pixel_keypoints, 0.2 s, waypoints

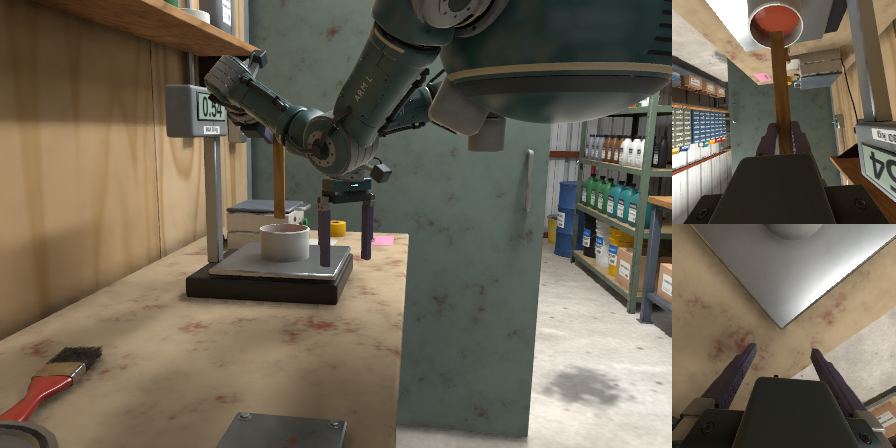R 18 57 956, -1 98 18, 80 -10 59, 80. L -113 -165 1034, 21 23 95, -97 -5 23, 21. Camera 319, 1 -98 -18

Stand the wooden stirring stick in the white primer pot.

R510446500 L418341500435380498445380502
